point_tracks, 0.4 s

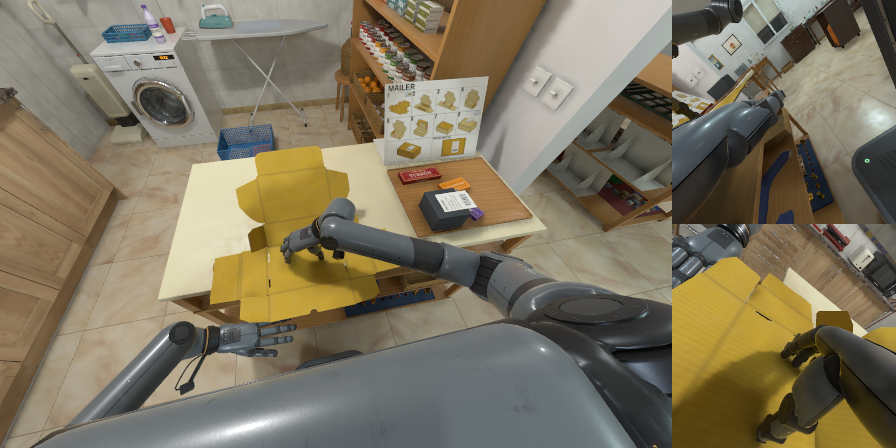R -98 104 700, -2 57 82, -100 1 -2, 84, tips 17 -4 124, 28 97 124, 6 96 124, -17 98 121. L -209 343 646, 28 49 83, -93 35 11, 27, tips 58 -103 74, 33 -140 100, 6 -153 102, -22 -144 97. Base. Head -12 55. Camera 1489, 0 -58 -82
0: (299.3, 236.3, 0.601)
1: (320.4, 256.0, 0.701)
2: (287.0, 256.4, 0.698)
3: (0.017, -0.004, 0.124)
4: (0.028, 0.097, 0.124)
5: (0.006, 0.096, 0.124)
6: (-0.017, 0.098, 0.121)
10: (235.5, 339.5, 0.547)
11: (255.2, 344.3, 0.649)
12: (269.9, 339.5, 0.644)
13: (0.058, -0.103, 0.074)
14: (0.033, -0.140, 0.100)
15: (0.006, -0.153, 0.102)
16: (-0.022, -0.144, 0.097)
base: (0.000, 0.000, 0.000)
head: (-0.209, 0.959)

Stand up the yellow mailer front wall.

0: (300.6, 237.7, 0.610)
1: (321.6, 257.2, 0.709)
2: (288.3, 257.7, 0.707)
3: (0.016, -0.003, 0.124)
5: (0.006, 0.101, 0.125)
6: (-0.017, 0.097, 0.121)
10: (236.2, 332.3, 0.511)
11: (253.9, 339.3, 0.612)
12: (270.0, 334.2, 0.610)
13: (0.059, -0.103, 0.074)
14: (0.034, -0.142, 0.097)
16: (-0.022, -0.143, 0.098)
head: (-0.212, 0.957)
